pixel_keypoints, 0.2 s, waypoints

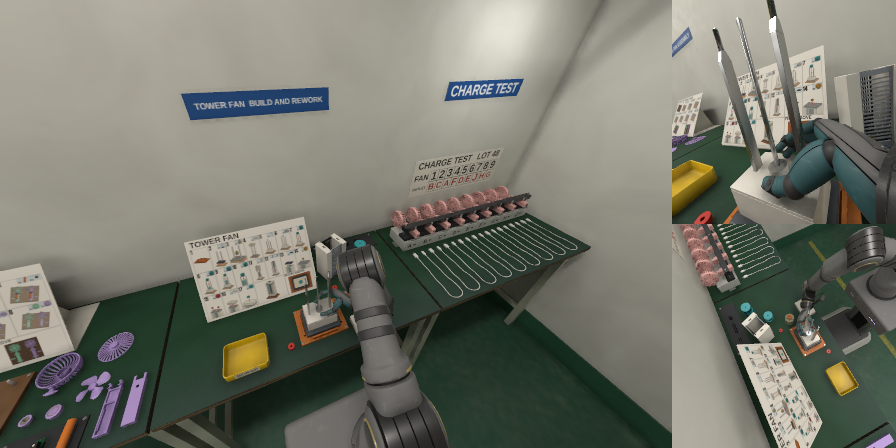R -54 286 770, -83 55 3, -42 -67 61, 35, tips 13 15 104, 20 62 105, 5 63 105. Base. Camera 776, 0 -80 -60

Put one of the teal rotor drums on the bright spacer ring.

R512594500487635496479610504t500497500i500501500m500501500 B500500500
